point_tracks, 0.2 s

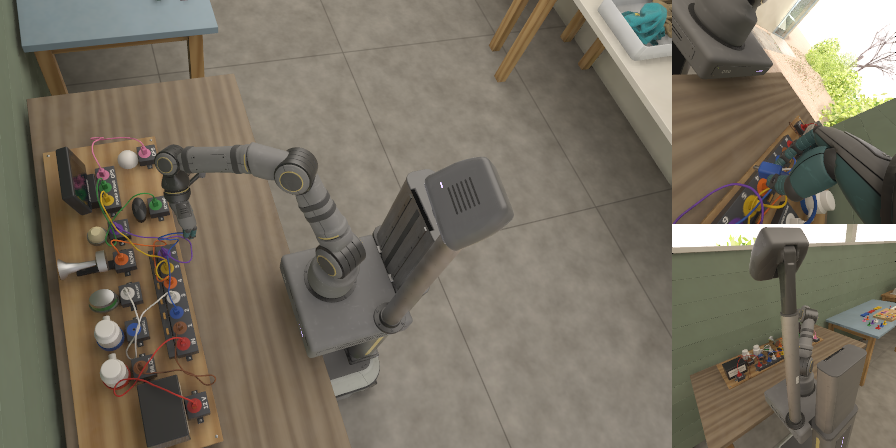R -393 22 1475, -26 48 84, 40 85 -36, 3, tips 14 29 104, 16 51 105, 6 37 53. Base. Camera 1556, 17 -46 -87
0: (187.9, 208.7, 1.375)
1: (184.9, 227.8, 1.479)
2: (187.5, 235.1, 1.471)
3: (0.014, 0.029, 0.104)
4: (0.016, 0.051, 0.105)
5: (0.006, 0.037, 0.053)
base: (0.000, 0.000, 0.000)

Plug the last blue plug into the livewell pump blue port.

0: (181.3, 226.9, 1.352)
1: (171.1, 246.1, 1.448)
2: (172.4, 253.0, 1.439)
3: (0.017, 0.044, 0.099)
4: (0.016, 0.035, 0.099)
